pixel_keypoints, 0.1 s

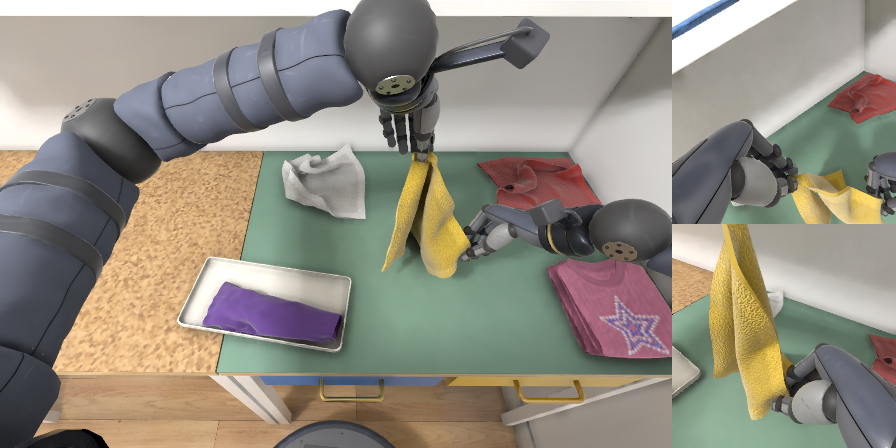R 222 48 559, -46 63 63, -12 -75 65, 0, tips 15 41 125, 23 53 126, 4 52 126, -13 47 121, -28 49 109. L 123 -109 459, 24 60 76, -18 80 -57, 0, tips 15 -37 125, 22 -50 125, 4 -50 126, -12 -47 121, -28 -49 109. Base. Head 5 52. Camera 1401, 0 -62 -79

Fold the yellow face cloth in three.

R699456477642535482637521482t503524490i497486495m501493497r500500500l500501500 L576261501581391499582377500t503475490i497513495m501507497r500500500 B500500500
